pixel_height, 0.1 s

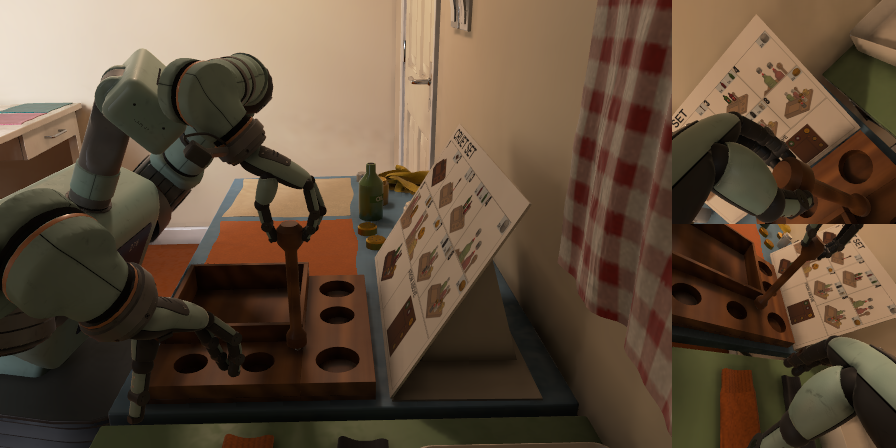R -152 342 451, 0 100 0, 69 0 72, 81, tips 13 -10 103, 18 89 104, 3 90 105. L -64 279 675, 0 100 0, -99 0 -11, 27, tips 13 -18 104, 18 -58 105, 3 -58 105. Base. Camera 482, -1 37 93, 100 2 0

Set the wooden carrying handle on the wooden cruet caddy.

R184385140t500500500i500500500m500500500 L290231204500500500485t503481495i499514496m500507498 B500500500
